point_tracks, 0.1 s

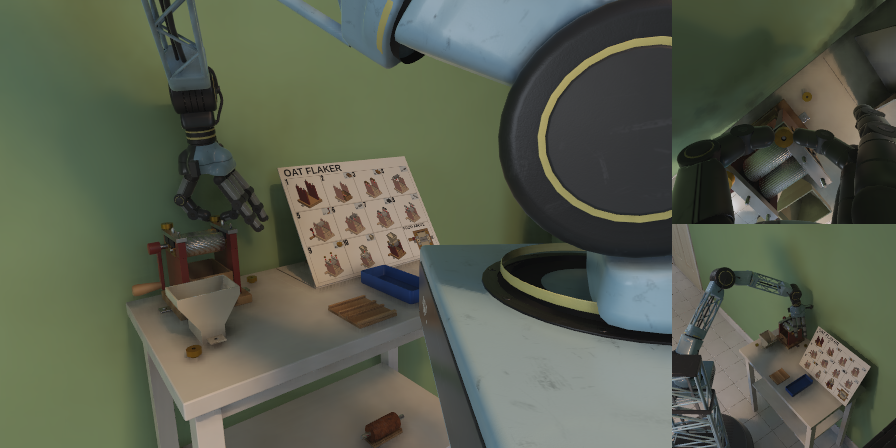R -269 -10 975, 5 91 41, 99 0 -12, 21, tips 0 -23 156, 30 99 175, 0 21 159, -30 105 172. Base. Camera 1155, -4 -98 -22
0: (206.0, 167.0, 0.926)
1: (206.4, 218.6, 0.977)
2: (224.0, 218.6, 0.972)
3: (0.000, -0.023, 0.156)
4: (0.030, 0.099, 0.175)
5: (0.000, 0.021, 0.159)
6: (-0.030, 0.105, 0.172)
base: (0.000, 0.000, 0.000)

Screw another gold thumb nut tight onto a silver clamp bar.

0: (209.2, 166.9, 0.927)
1: (203.7, 219.4, 0.970)
2: (225.3, 217.9, 0.980)
3: (0.000, -0.027, 0.156)
4: (0.030, 0.101, 0.174)
5: (0.000, 0.024, 0.159)
6: (-0.030, 0.107, 0.172)
